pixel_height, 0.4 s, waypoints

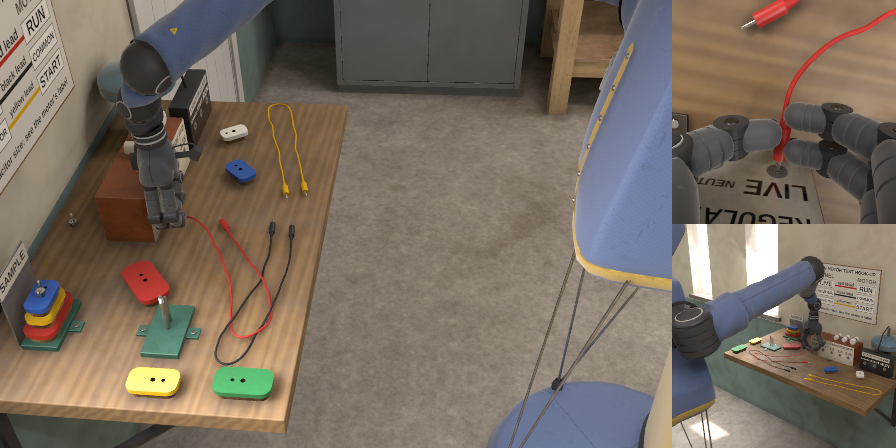R -353 1014 1252, 8 100 0, -3 0 -100, 1, tips 0 -13 159, 15 9 161, -15 11 160. Base. Camera 1057, -3 64 77, 100 4 0

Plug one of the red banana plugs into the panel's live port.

R171216042500500500499t500517489i500485491m500485492
